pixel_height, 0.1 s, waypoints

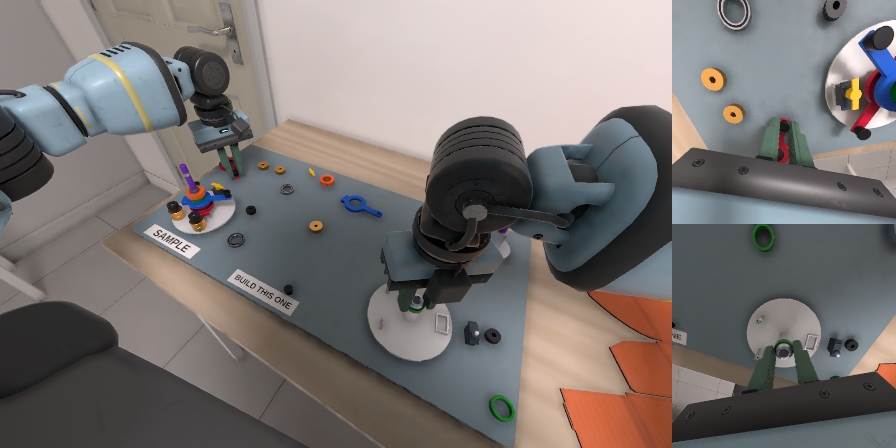R 110 340 176, 0 100 0, 100 0 10, 25. L -236 376 524, 0 100 0, -82 0 -57, 13. Base. Head 22 47. Camera 410, 0 73 68, 100 0 0

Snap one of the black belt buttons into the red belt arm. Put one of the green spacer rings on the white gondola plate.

R411310038500500500493 L234168034500500501493 B500500500 E499500
